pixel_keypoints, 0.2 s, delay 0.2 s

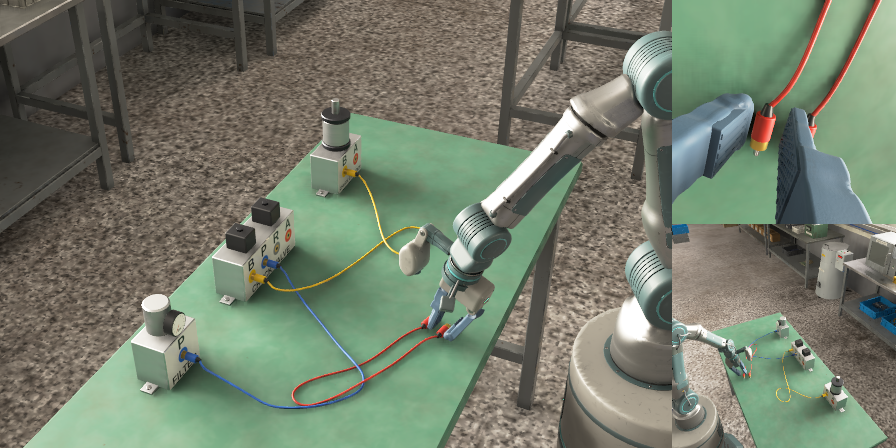R 187 181 1743, -22 67 71, -74 -58 33, 23. Base. Camera 1180, -1 -82 -57

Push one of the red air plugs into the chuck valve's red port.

R618596507605665508590646506 B500500500
